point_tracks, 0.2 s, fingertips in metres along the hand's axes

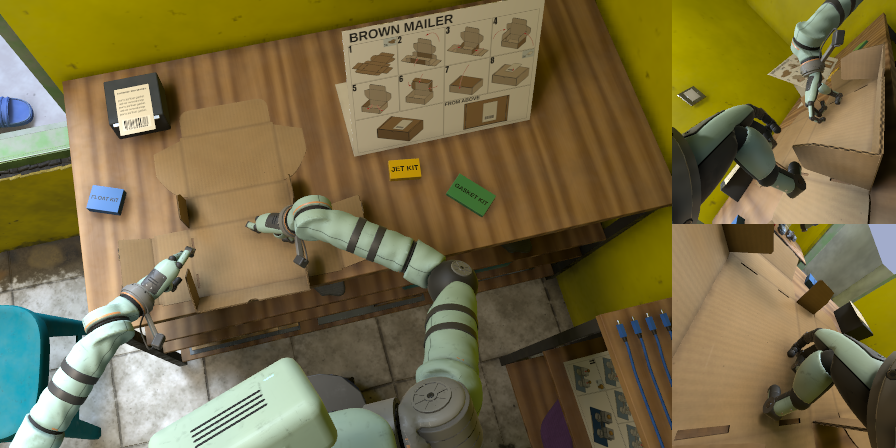R -139 27 1353, 0 32 95, -95 -30 10, 30, tips 12 10 91, 13 69 91, 6 37 62. L -298 85 1245, 28 -14 95, -48 84 26, 32, tips 13 -9 91, 13 -70 92, 5 -37 62. Base. Camera 1296, 2 -31 -95
0: (265.5, 217.3, 1.239)
1: (282.0, 238.8, 1.351)
2: (260.4, 231.7, 1.356)
3 thumb: (0.012, 0.010, 0.091)
4 index: (0.013, 0.069, 0.091)
5 middle: (0.006, 0.037, 0.062)
10: (152.8, 279.0, 1.131)
11: (180.8, 276.1, 1.252)
12: (191.5, 254.8, 1.238)
13 thumb: (0.013, -0.009, 0.091)
14 index: (0.013, -0.070, 0.092)
15 middle: (0.005, -0.037, 0.062)
base: (0.000, 0.000, 0.000)

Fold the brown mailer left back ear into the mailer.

0: (265.6, 219.1, 1.252)
1: (285.0, 241.3, 1.362)
2: (259.6, 233.1, 1.369)
3 thumb: (0.013, 0.007, 0.092)
4 index: (0.012, 0.081, 0.095)
10: (150.5, 255.1, 1.125)
11: (174.9, 262.6, 1.245)
12: (190.3, 242.8, 1.237)
13 thumb: (0.012, -0.009, 0.091)
14 index: (0.012, -0.070, 0.092)
